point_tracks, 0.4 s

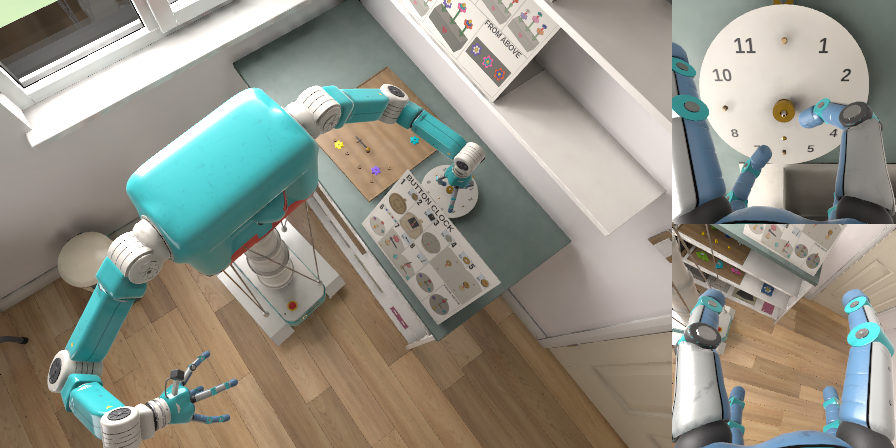R -273 367 1047, 65 -14 75, 34 93 -12, 126, tips 0 -73 123, 72 0 123, 0 72 123, -72 0 123. L 395 -130 1576, 0 31 95, 99 16 -5, 39, tips 0 27 114, 95 0 110, 0 -26 114, -95 0 110. Base. Camera 2346, 1 -32 -95
0: (165.3, 408.8, 0.957)
1: (204.4, 354.3, 1.056)
2: (224.2, 417.4, 1.038)
3: (0.000, -0.073, 0.123)
4: (0.072, 0.000, 0.123)
5: (0.000, 0.072, 0.123)
6: (-0.072, 0.000, 0.123)
10: (460.2, 169.9, 1.462)
11: (459.9, 186.0, 1.574)
12: (442.5, 183.3, 1.578)
13: (0.000, 0.027, 0.114)
14: (0.095, 0.000, 0.110)
15: (0.000, -0.026, 0.114)
16: (-0.095, 0.000, 0.110)
base: (0.000, 0.000, 0.000)

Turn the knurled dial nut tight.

0: (165.4, 408.9, 0.957)
1: (204.5, 354.3, 1.056)
2: (224.2, 417.4, 1.038)
10: (460.2, 169.8, 1.462)
11: (472.7, 187.9, 1.572)
12: (429.8, 181.4, 1.580)
13: (0.000, 0.073, 0.123)
14: (0.073, 0.000, 0.123)
15: (0.000, -0.073, 0.124)
16: (-0.073, 0.000, 0.123)
